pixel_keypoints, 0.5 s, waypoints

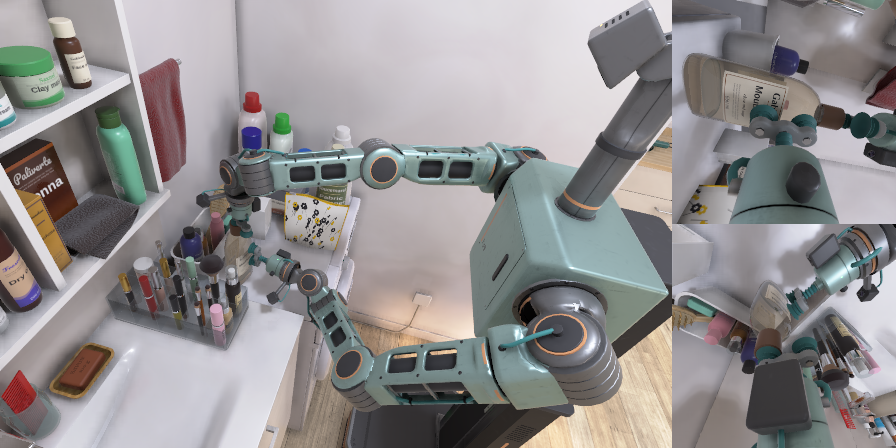R -244 17 966, -14 73 67, 63 59 -51, 0. L -230 82 1020, -90 -37 25, 12 -74 -66, 40. Camera 1736, 13 -74 -66

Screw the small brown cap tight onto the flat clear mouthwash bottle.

R403452498400497507412517485 L452569501414532501415554501
